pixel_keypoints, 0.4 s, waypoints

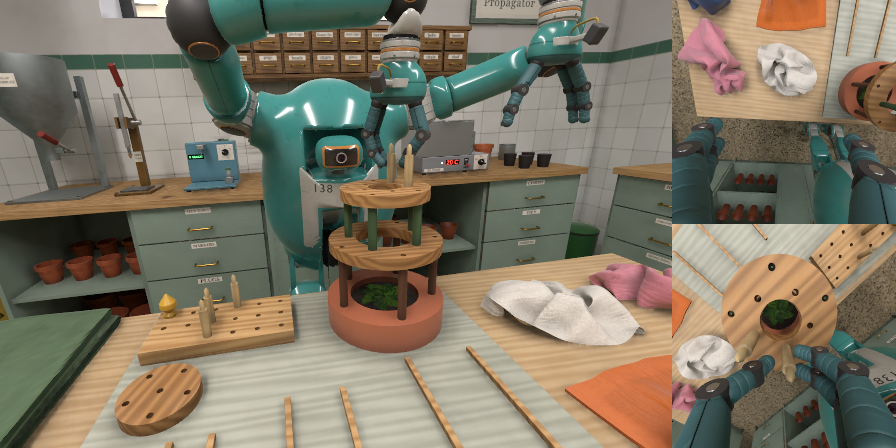R 99 -113 544, 0 94 35, -86 -18 48, 19, tips 0 -19 146, 12 18 147, -12 17 147. L 380 -196 579, 5 95 30, -98 10 -16, 126, tips 0 75 145, 12 -74 147, -12 -74 147. Base. Camera 1160, -4 -95 -30

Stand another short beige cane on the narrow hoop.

R541262479550381478527378484t500500500i500500500m500500500 L716228500669341500739336501 B500500500
